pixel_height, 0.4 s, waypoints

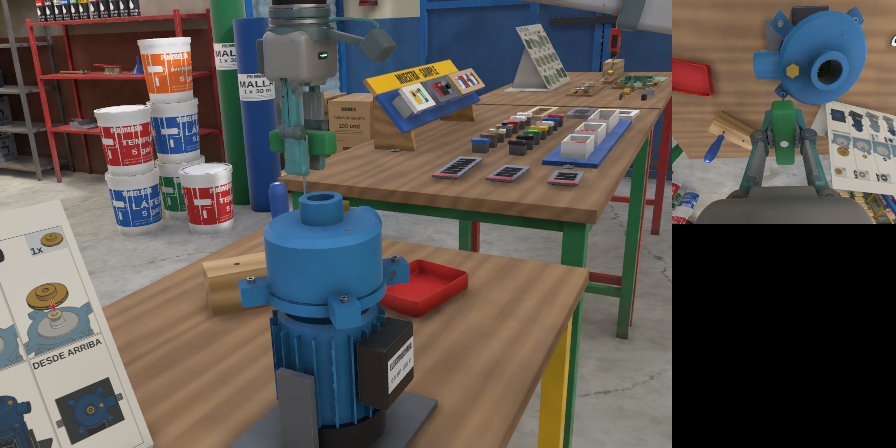R -41 147 682, -3 100 0, -50 -2 -87, 20. Base. Camera 451, -2 31 95, 100 5 0

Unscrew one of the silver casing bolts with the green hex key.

R304159302500373500491 B500500500
